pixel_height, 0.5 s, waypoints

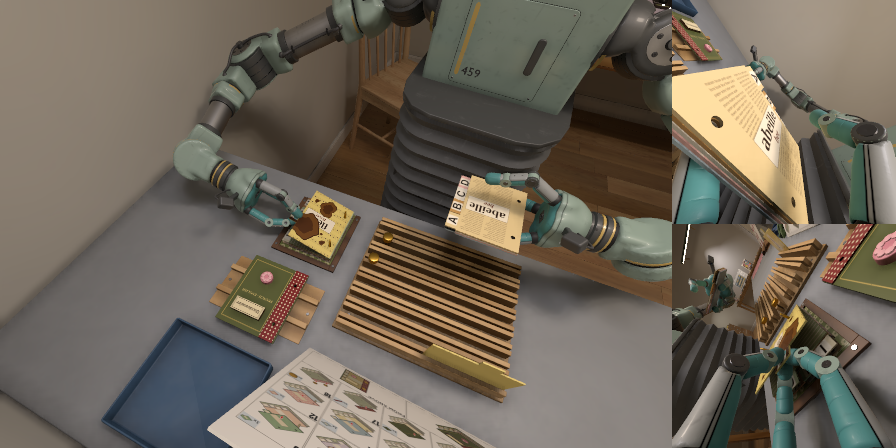R -73 537 409, 88 30 -37, -27 96 12, 0, tips 0 -7 145, 4 4 145, -5 4 144. L 255 405 350, -91 2 42, -1 -100 1, 65, tips 0 41 147, 35 -20 147, -35 -20 147. Base. Camera 588, 2 81 59, 100 -2 0

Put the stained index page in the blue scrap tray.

R293213055497500494552t500534471i463477455m538477456 L483197183500500500499t500500500i500500499m500500500 B500500500
